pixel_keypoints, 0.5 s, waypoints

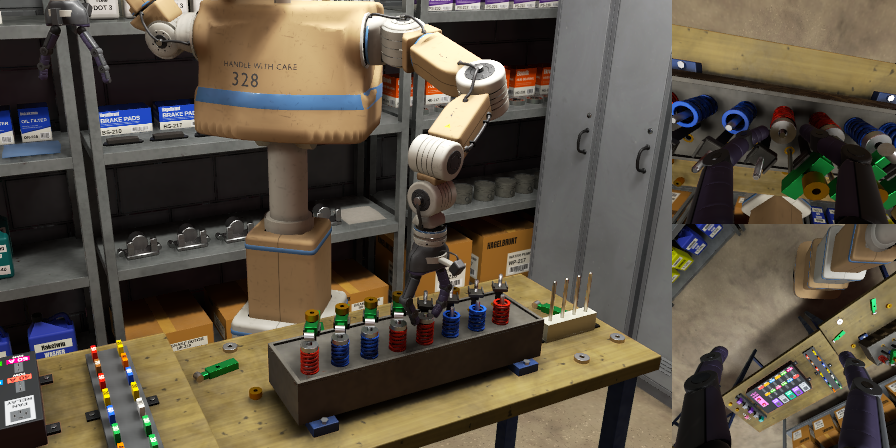R -540 -308 1427, 0 93 36, 97 9 -23, 126, tips 0 -74 146, 0 74 147. L 170 170 1308, 0 94 35, -80 21 -56, 35, tips 0 26 146, 0 -25 146. Base. Camera 1582, 0 -93 -35

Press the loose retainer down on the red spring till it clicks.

R232186500209274500271279500 L592536497577630495601617498t500500500i500499500 B500500499
